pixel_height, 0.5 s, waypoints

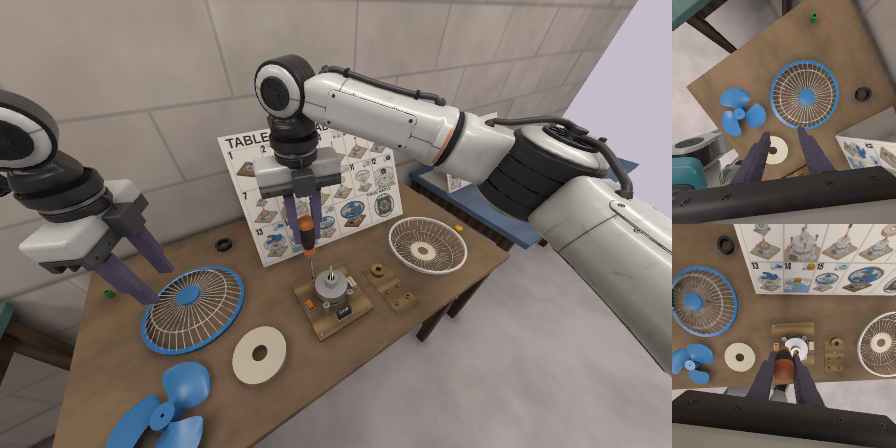R -59 324 318, 0 100 0, 94 0 34, 29. L -311 338 216, 0 100 0, -12 0 99, 50. Base. Camera 566, 0 68 73, 100 0 0

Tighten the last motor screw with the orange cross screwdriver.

R306234240500494501471 L155281229 B500500500
